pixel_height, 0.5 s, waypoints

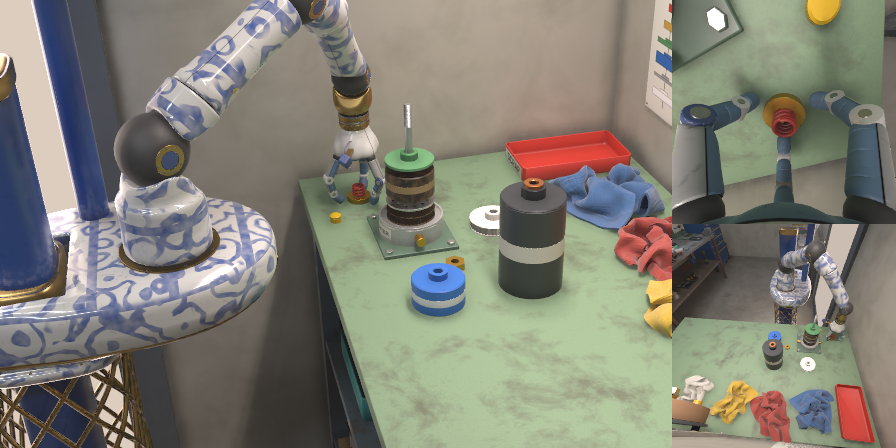R -13 911 1733, 1 100 1, -73 0 69, 61, tips 0 -39 146, 34 20 146, -33 19 146. Base. Camera 926, -3 49 87, 100 7 0

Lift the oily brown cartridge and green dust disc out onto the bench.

R369154102500500500532t500482500i516509500m483510500 B500500500
